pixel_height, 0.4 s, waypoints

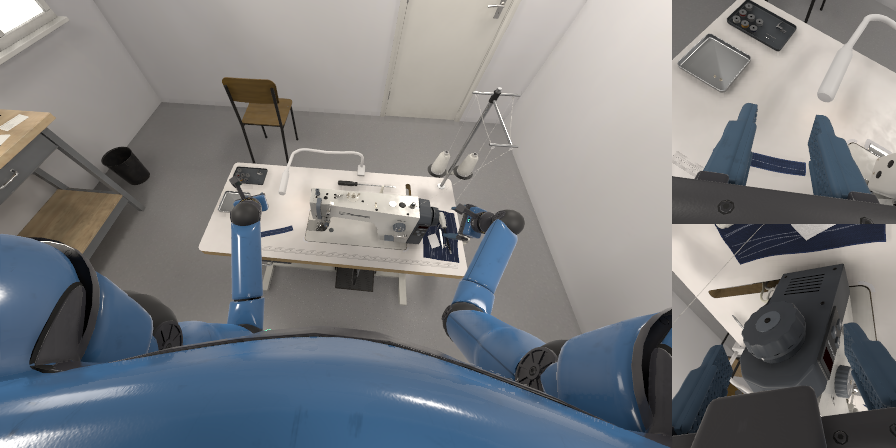R 433 756 446, -21 84 50, -32 43 -85, 94. L -290 686 504, -21 65 73, 96 -2 29, 43. Camera 981, 0 86 50, 100 0 0

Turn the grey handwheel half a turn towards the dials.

R445217206516475489500 L251196298511500505500
